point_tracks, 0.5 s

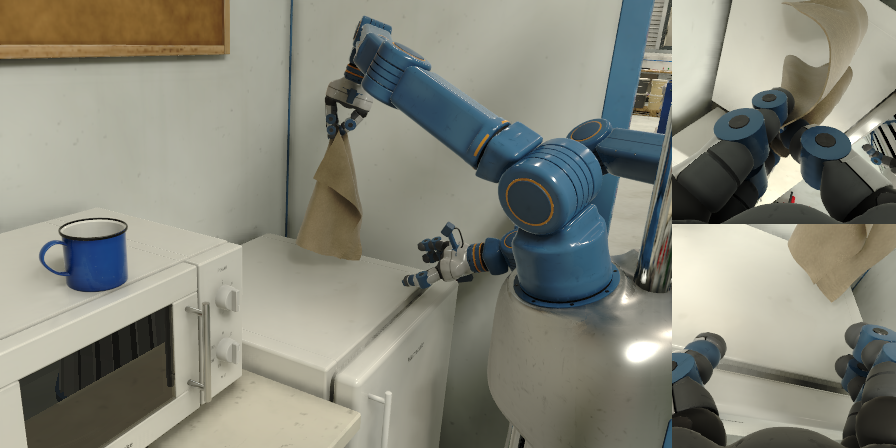R 182 89 1300, -82 16 55, 42 -48 77, 90, tips 0 -57 116, 15 56 118, -15 55 118. L 3 -217 1391, -35 89 30, 94 32 15, 0, tips 0 4 115, 21 -2 116, -16 -10 120. Camera 1426, 5 -95 -31
0: (473.4, 257.4, 1.234)
1: (412.0, 278.6, 1.257)
2: (427.9, 251.1, 1.342)
3: (0.000, -0.057, 0.116)
4: (0.015, 0.056, 0.118)
5: (-0.015, 0.055, 0.118)
10: (355.2, 78.0, 1.355)
11: (340.5, 129.8, 1.392)
12: (332.3, 126.8, 1.389)
13: (0.000, 0.004, 0.115)
14: (0.021, -0.002, 0.116)
15: (-0.016, -0.010, 0.120)

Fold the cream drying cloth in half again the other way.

0: (472.8, 260.4, 1.239)
1: (410.2, 277.6, 1.257)
2: (428.9, 259.6, 1.349)
3: (0.000, -0.056, 0.116)
4: (0.015, 0.055, 0.118)
10: (355.7, 81.8, 1.360)
11: (339.5, 132.6, 1.400)
12: (331.6, 129.2, 1.400)
13: (0.000, -0.012, 0.104)
14: (0.015, 0.007, 0.111)
15: (-0.015, 0.006, 0.110)
